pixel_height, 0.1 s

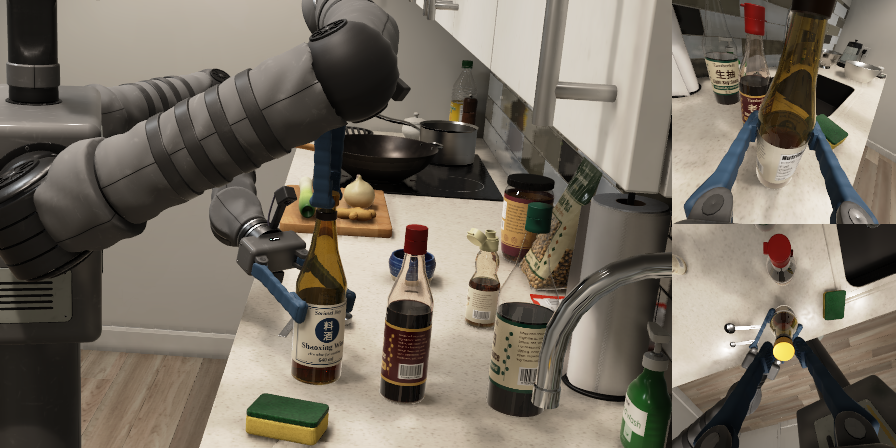R 8 324 1293, 0 100 1, -23 1 -97, 31. L 12 487 1291, 59 27 -76, -79 0 -61, 70. Camera 601, 2 27 96, 100 -6 0

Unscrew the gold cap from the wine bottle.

R326191280499442500490 L321302115499500500491
